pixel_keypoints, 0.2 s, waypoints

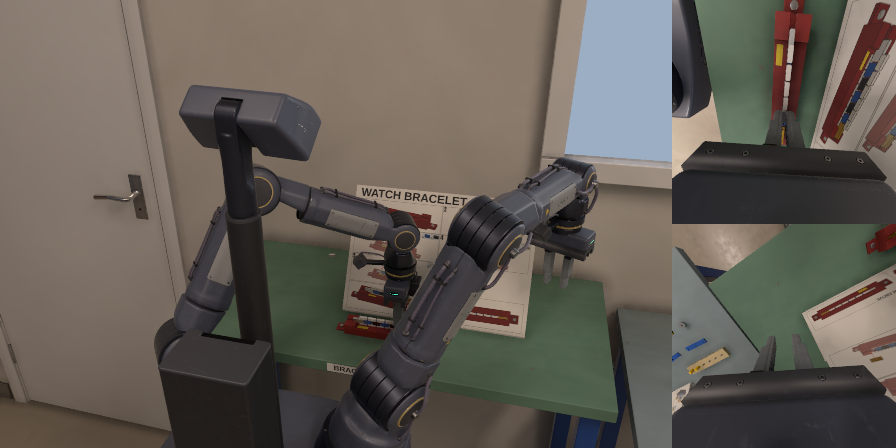R 445 112 1271, 3 88 47, -76 -29 59, 23. L 139 212 1388, 3 88 47, 29 -46 84, 5. Base. Camera 887, -3 -88 -47

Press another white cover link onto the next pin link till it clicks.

R725503500 L562578503562642500560649504 B500500500
